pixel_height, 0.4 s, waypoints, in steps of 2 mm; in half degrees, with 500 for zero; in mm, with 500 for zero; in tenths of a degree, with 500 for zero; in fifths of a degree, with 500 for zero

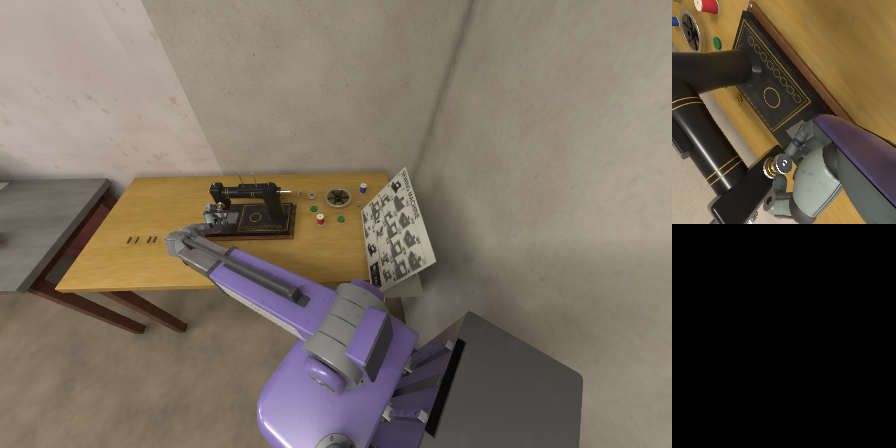R -465 719 635, -7 -13 99, 28 95 14, 12, tips 17 26 104, 17 69 105, 6 36 87, -8 32 78, -18 32 70. Base. Head -55 52. Camera 1669, 0 79 62, 100 0 0

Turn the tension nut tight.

R218208474503500402499t500500500i500500500m500500500r500500499l500500500 B500500500
